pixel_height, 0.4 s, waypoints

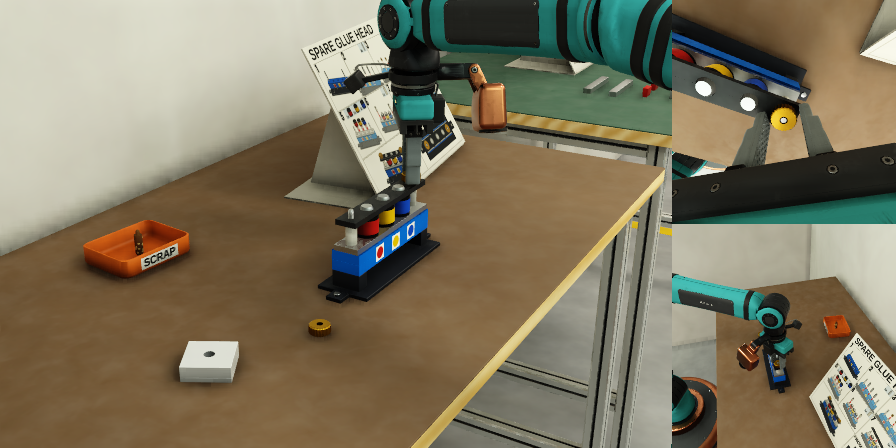R 106 452 1280, 0 100 -1, -4 1 100, 34. Camera 573, 0 39 92, 100 1 0

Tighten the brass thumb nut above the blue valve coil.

R410170121501382500500
